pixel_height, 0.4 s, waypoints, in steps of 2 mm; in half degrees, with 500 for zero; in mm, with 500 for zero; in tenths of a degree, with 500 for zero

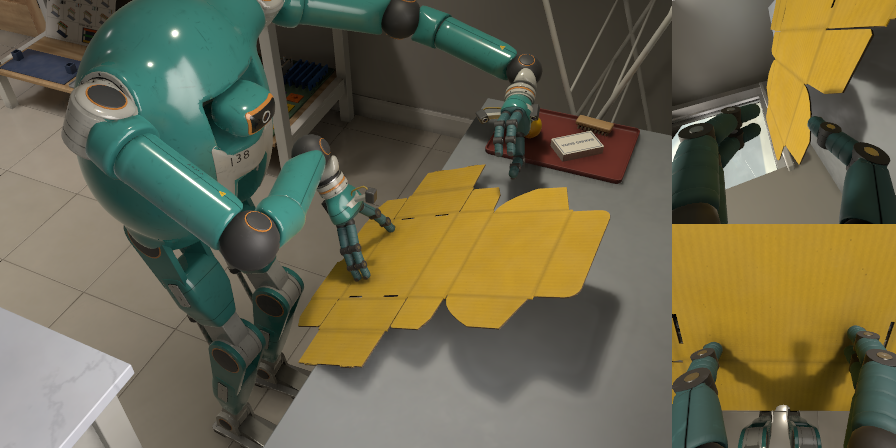R -7 1026 1030, 46 84 -28, -42 -6 -90, 126, tips 0 -76 145, 12 74 147, -12 74 147. L 260 885 1107, -27 25 -93, 33 93 15, 50, tips 0 34 145, 12 -33 147, -12 -33 147. Base. Camera 1835, -6 68 73, 100 8 0

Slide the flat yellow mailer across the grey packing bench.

R374249404499500501500t500501500i500500500m500500500 L508160475500500500501t500500500i500499500m500499500 B500500500
